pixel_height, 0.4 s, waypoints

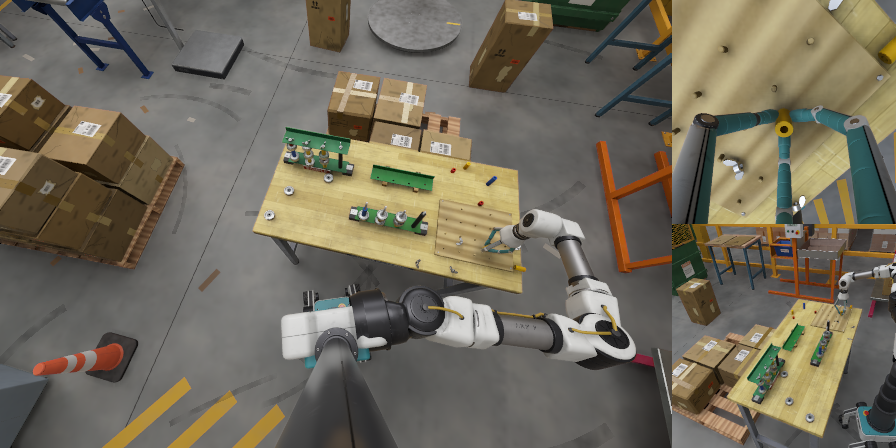R 644 1013 280, 0 100 0, -9 0 -100, 14, tips 0 -13 199, 11 7 199, -11 7 199. Base. Camera 1047, -1 93 36, 100 1 0

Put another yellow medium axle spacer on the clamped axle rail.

R488245060500500500487t500513496i484490493m517489493 B500500500
